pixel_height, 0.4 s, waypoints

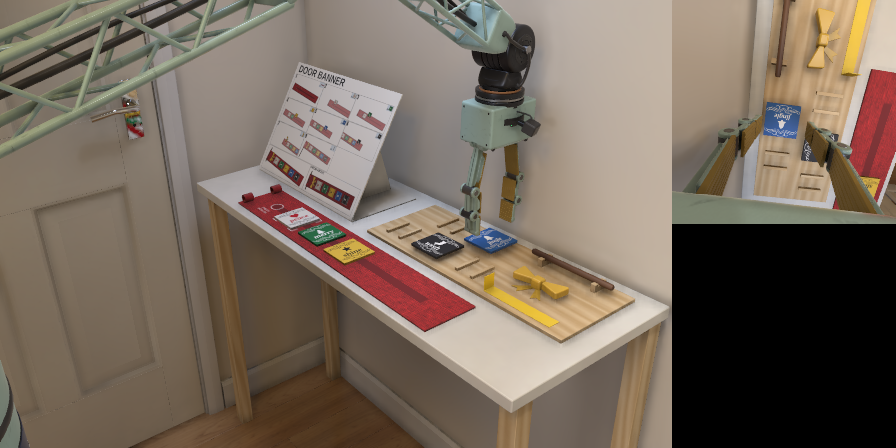R 282 626 1274, -2 100 -1, -82 -2 -58, 86. Base. Camera 699, -2 44 90, 100 4 0

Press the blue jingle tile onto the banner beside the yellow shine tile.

R491217069501500498500 B500500500
